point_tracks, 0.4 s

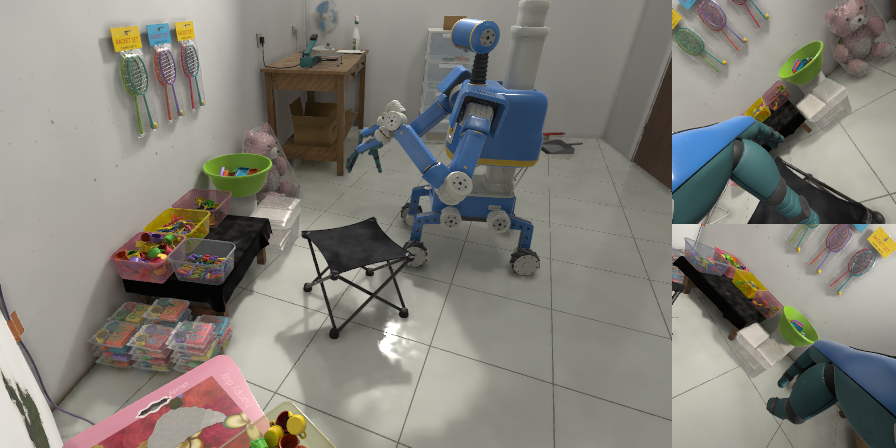R 137 -329 1868, -9 87 49, -99 -13 4, 9, tips 15 30 124, 15 64 125, 6 44 74. L 113 -215 1602, -1 88 48, 99 7 -11, 96, tips 15 12 123, 21 -106 124, 4 -106 125. Base. Camera 867, 0 -88 -48
0: (368.5, 125.1, 1.809)
1: (368.2, 151.4, 1.867)
2: (361.8, 150.6, 1.868)
3: (0.015, 0.030, 0.124)
4: (0.015, 0.064, 0.125)
5: (0.006, 0.044, 0.074)
10: (365.2, 138.3, 1.544)
11: (378.8, 169.0, 1.595)
12: (349.2, 167.4, 1.608)
13: (0.015, 0.012, 0.123)
14: (0.021, -0.106, 0.124)
15: (0.004, -0.106, 0.125)
base: (0.000, 0.000, 0.000)

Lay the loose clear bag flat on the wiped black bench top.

0: (368.1, 125.4, 1.810)
1: (367.9, 151.7, 1.868)
2: (361.5, 150.9, 1.869)
3: (0.015, 0.029, 0.125)
10: (364.7, 138.6, 1.545)
11: (378.4, 169.2, 1.596)
12: (348.8, 167.8, 1.609)
base: (0.086, 0.010, -0.087)
